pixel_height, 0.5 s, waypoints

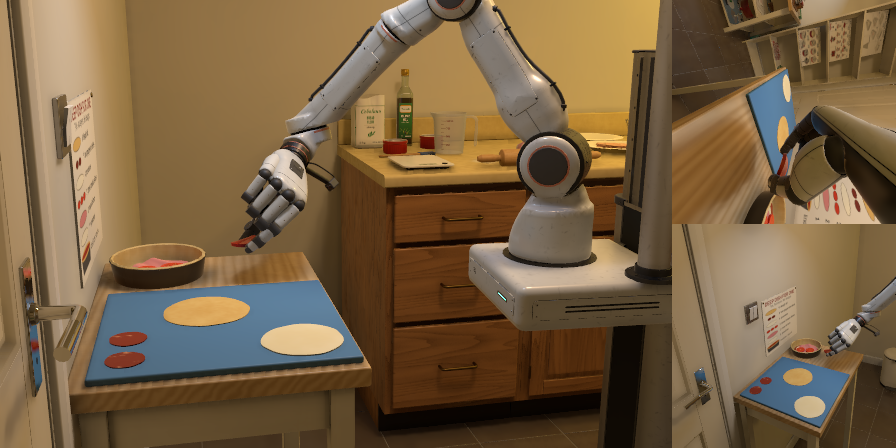R -166 373 1422, -64 72 -27, 32 -7 -95, 25, tips 22 33 176, 21 97 178, 9 62 99, -14 58 89, -30 56 80. Base. Camera 451, 0 23 97, 100 1 0

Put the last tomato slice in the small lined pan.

R197236079504568487496t500502500i500497499m500500500r500500500l501500500 B500500500
